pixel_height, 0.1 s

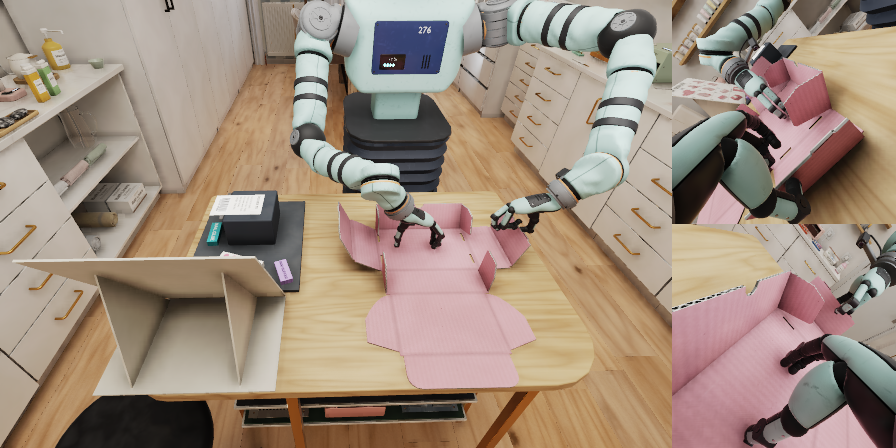R 186 552 596, 2 100 -1, 100 -1 3, 70, tips 13 -4 104, 18 79 105, 3 79 104. L 385 510 587, -14 99 -1, 99 14 2, 25, tips 13 -15 89, 13 -67 92, 5 -37 62. Base. Camera 565, 0 64 77, 100 0 0

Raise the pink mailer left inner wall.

R413246000501500502498t499504500i500501500m500500501 L516233051500500501501t500502500i500500500m500500500 B500500500
